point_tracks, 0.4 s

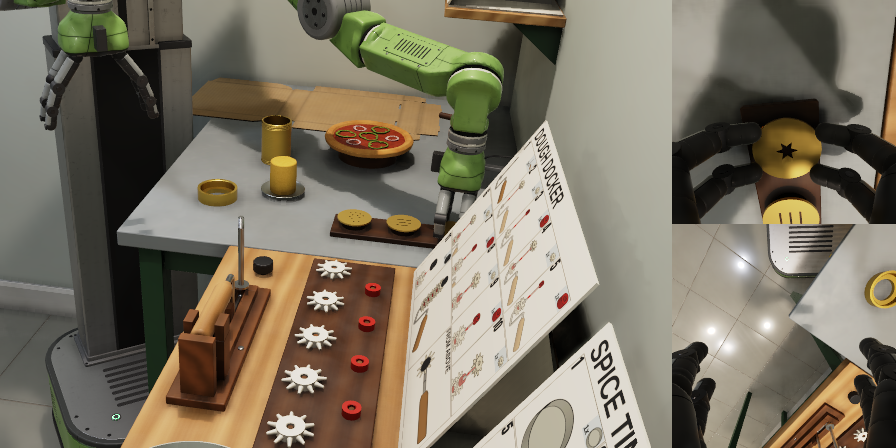R -349 -167 1133, -6 88 47, 88 -18 45, 126, tips 18 -74 147, 18 74 147, -18 74 147, -18 -74 147. L 193 13 1261, -6 88 47, -26 44 -86, 41, tips 18 32 133, 18 -25 130, -18 -25 130, -18 30 130. Base. Camera 605, 6 -88 -46
0: (91.8, 29.0, 1.077)
1: (47.3, 115.9, 1.100)
2: (147.7, 105.0, 1.165)
3: (0.018, -0.074, 0.147)
4: (0.018, 0.074, 0.147)
5: (-0.018, 0.074, 0.147)
6: (-0.018, -0.074, 0.147)
10: (462.0, 164.0, 1.205)
11: (449.6, 239.3, 1.235)
12: (454.2, 222.8, 1.288)
13: (0.018, 0.032, 0.133)
14: (0.018, -0.025, 0.130)
15: (-0.018, -0.025, 0.130)
16: (-0.018, 0.030, 0.130)
base: (0.000, 0.000, 0.000)

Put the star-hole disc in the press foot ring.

0: (91.9, 29.1, 1.077)
1: (53.5, 115.4, 1.104)
2: (142.6, 105.6, 1.161)
3: (0.018, -0.062, 0.147)
4: (0.018, 0.062, 0.147)
5: (-0.018, 0.062, 0.147)
6: (-0.018, -0.062, 0.147)
10: (461.1, 147.3, 1.191)
11: (449.1, 221.9, 1.227)
12: (452.8, 209.9, 1.267)
13: (0.018, 0.030, 0.132)
14: (0.018, -0.021, 0.129)
15: (-0.018, -0.021, 0.128)
16: (-0.018, 0.024, 0.128)
